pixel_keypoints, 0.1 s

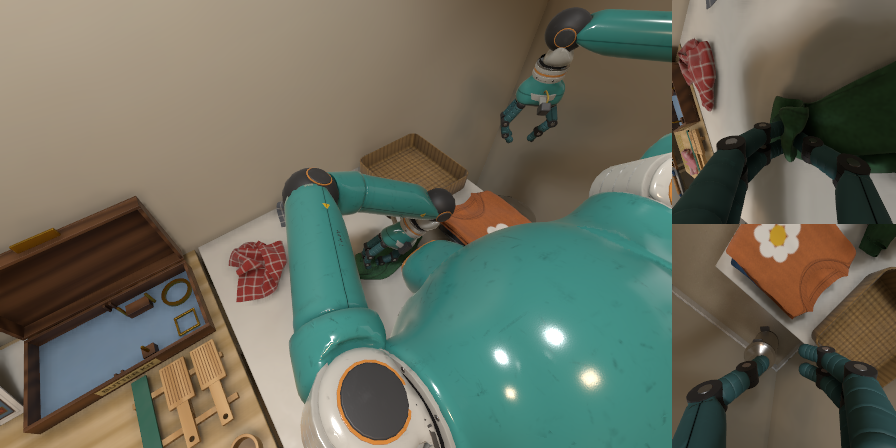R 452 -218 773, 9 60 79, -97 -13 21, 32, tips 0 -25 145, 12 24 147, -12 24 147. L 89 96 815, -55 58 60, 82 25 51, 3, tips 0 16 145, 12 -4 147, -12 -4 146. Base. Camera 1545, -8 -61 -79

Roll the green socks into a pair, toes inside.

R703297500692367501673365499t500500500i500500500m500500500 L564515500535555498531554503t500500499i500494499m500493499 B500500500
